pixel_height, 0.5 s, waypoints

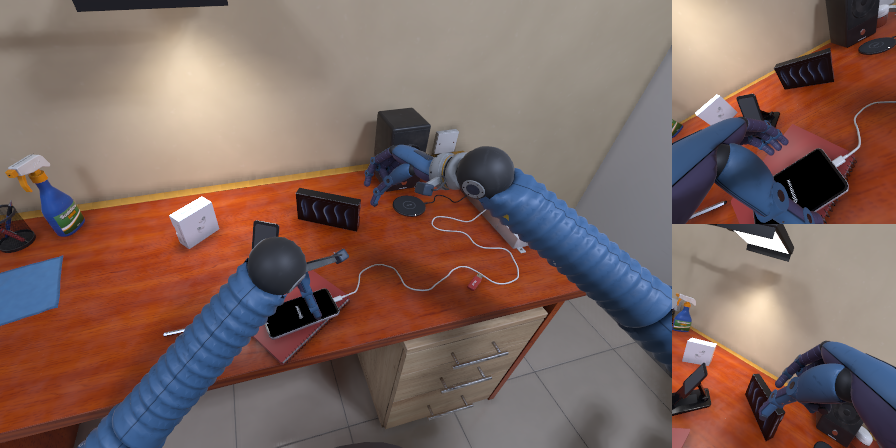R 81 435 596, -56 81 20, -34 -44 83, 16, tips 16 19 145, 15 64 142, 6 36 76, -9 31 70. L -59 602 455, 26 96 5, 43 -7 -90, 100, tips 15 16 141, 23 -99 142, 6 -100 142, -10 -100 138. Camera 667, 0 66 75, 100 -1 0

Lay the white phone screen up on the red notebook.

R372190232500500500499t498500500i500500500m500500502r500500500 L275283134500500500499t500501501i500500500m500500500r500500500
